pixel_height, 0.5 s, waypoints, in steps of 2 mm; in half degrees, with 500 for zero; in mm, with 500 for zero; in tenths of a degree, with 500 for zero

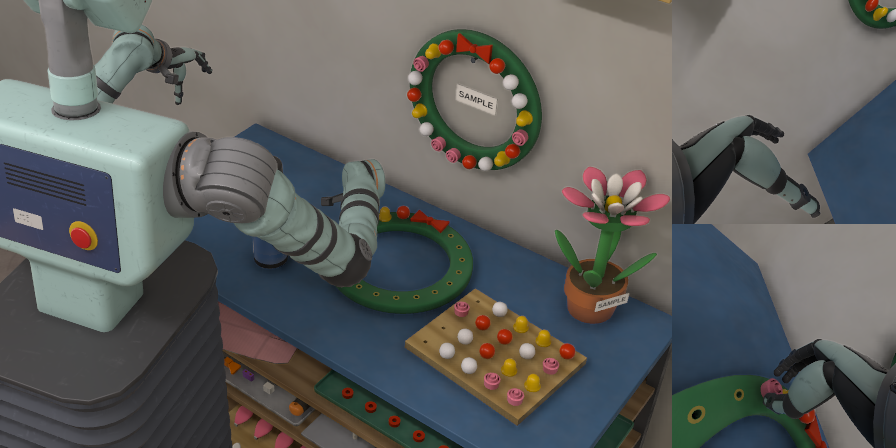R 64 1280 1630, 11 99 11, 5 -11 99, 25, tips 14 19 104, 20 55 105, 4 57 104. L -293 1051 1758, 14 97 22, -53 26 -81, 81, tips 13 10 103, 18 -89 104, 3 -90 105. Base. Camera 2021, 0 63 78, 100 0 0

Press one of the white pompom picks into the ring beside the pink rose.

R391214388500519500527t499488501i500515500m501514501 L192083485 B500500500
